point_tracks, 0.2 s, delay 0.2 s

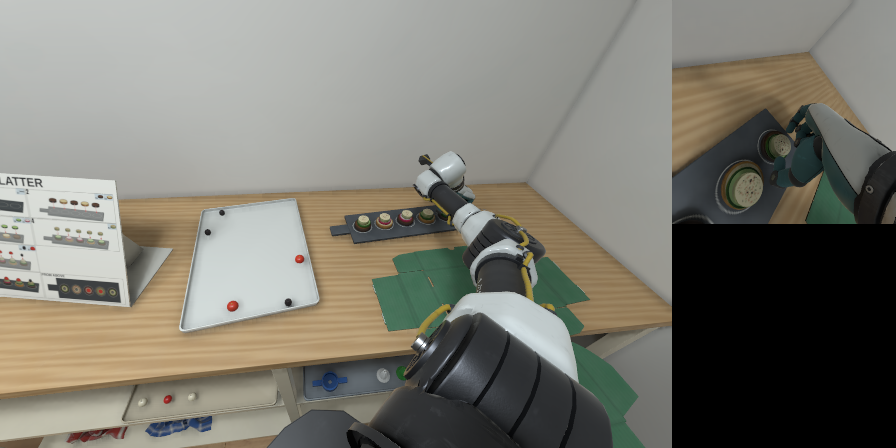R 378 -46 880, -3 74 67, 86 -32 39, 27, tips 16 18 107, 17 74 108, 6 44 65, -10 41 58, -22 41 53. Base. Head -46 40. Camera 586, 3 -74 -67
0: (459.6, 178.9, 0.799)
1: (442.3, 211.4, 0.871)
2: (451.9, 207.3, 0.889)
3: (0.016, 0.018, 0.107)
4: (0.017, 0.074, 0.108)
5: (0.006, 0.044, 0.065)
6: (-0.010, 0.041, 0.058)
7: (-0.022, 0.041, 0.053)
base: (0.000, 0.000, 0.000)
head: (-0.809, 0.701)

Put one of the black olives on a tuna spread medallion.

0: (437.6, 173.5, 0.779)
1: (421.1, 206.5, 0.853)
2: (432.7, 203.9, 0.865)
3: (0.016, 0.019, 0.107)
4: (0.016, 0.075, 0.108)
5: (0.006, 0.043, 0.073)
6: (-0.010, 0.040, 0.063)
7: (-0.021, 0.039, 0.059)
